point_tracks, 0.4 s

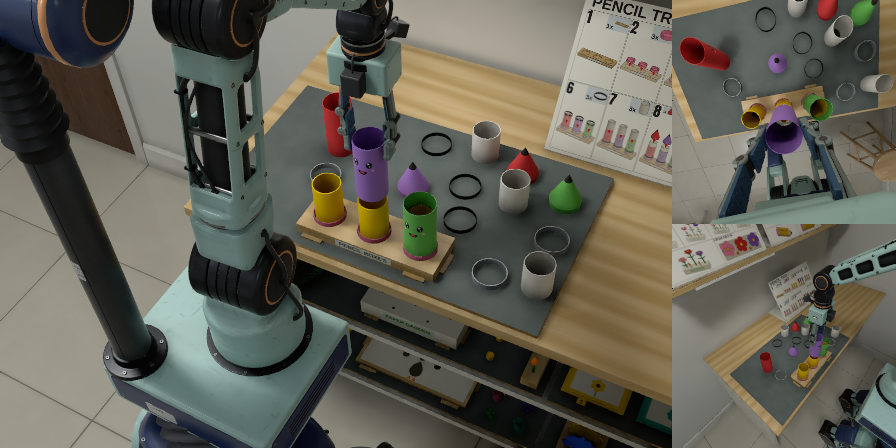R 53 -132 1381, 8 67 74, 90 27 -33, 54. Base. Camera 1189, -8 -66 -74
0: (364.5, 79.9, 1.292)
1: (347.1, 134.2, 1.393)
2: (390.0, 145.4, 1.368)
base: (0.000, 0.000, 0.000)

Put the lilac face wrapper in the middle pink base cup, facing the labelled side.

0: (364.8, 85.4, 1.299)
1: (347.9, 139.2, 1.400)
2: (389.6, 150.1, 1.376)
